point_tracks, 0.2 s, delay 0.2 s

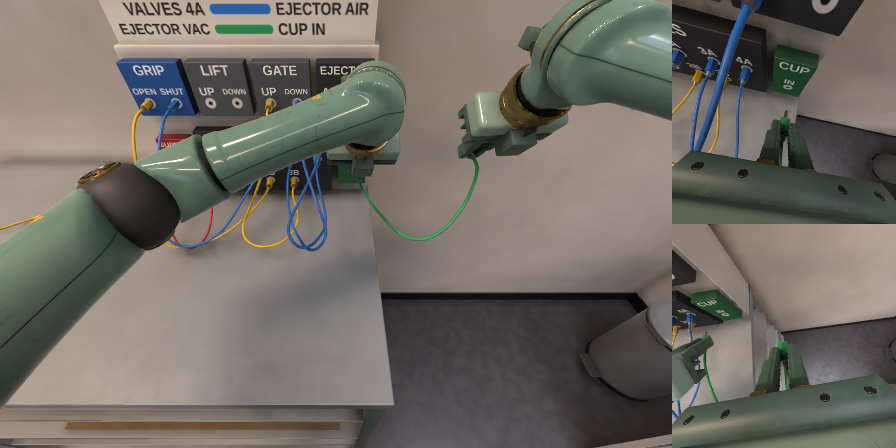R 219 -121 453, -5 16 99, 100 -6 6, 12. L 41 -108 536, -1 16 99, 100 0 1, 12. Base. Head 0 46. Camera 1288, 0 -69 -72
0: (522.7, 105.7, 0.335)
1: (460.6, 149.0, 0.452)
2: (479.6, 148.1, 0.454)
10: (362.9, 137.8, 0.418)
11: (364.4, 166.6, 0.536)
12: (347.9, 166.5, 0.536)
base: (0.000, 0.000, 0.000)
head: (0.000, 0.803)

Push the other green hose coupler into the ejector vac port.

0: (531.7, 100.3, 0.348)
1: (472.8, 143.0, 0.466)
2: (484.4, 142.4, 0.467)
10: (357.7, 155.2, 0.489)
11: (357.6, 176.8, 0.608)
12: (348.5, 176.8, 0.608)
head: (0.000, 0.801)
